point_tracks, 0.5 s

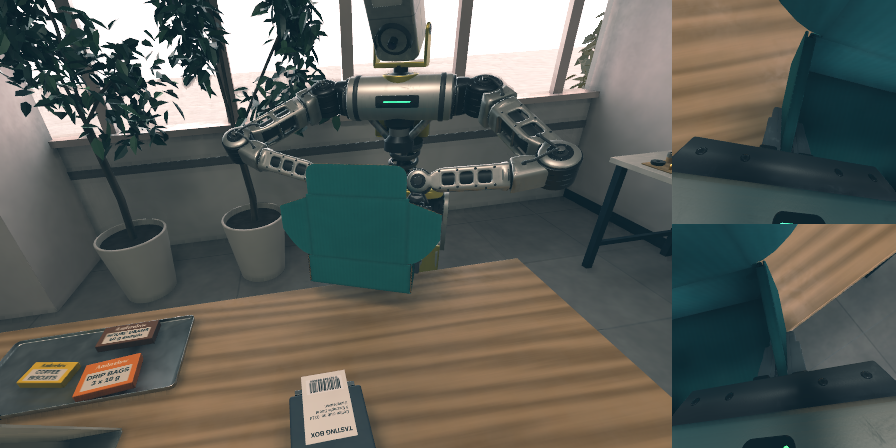R -39 87 893, -8 100 2, -96 -8 28, 9. L 187 107 830, -6 100 5, -96 -8 28, 9. Base. Camera 584, -6 -88 -48
0: (323.7, 210.4, 0.891)
1: (325.4, 256.7, 0.889)
2: (315.0, 255.5, 0.897)
10: (415.3, 217.6, 0.823)
11: (405.6, 266.1, 0.834)
12: (417.6, 267.4, 0.826)
base: (0.000, 0.000, 0.000)

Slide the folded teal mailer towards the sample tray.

0: (323.7, 210.5, 0.889)
1: (324.0, 256.5, 0.892)
2: (316.8, 255.7, 0.897)
10: (415.7, 217.4, 0.827)
11: (407.2, 266.0, 0.832)
12: (415.6, 267.0, 0.826)
base: (-0.064, 0.009, -0.300)
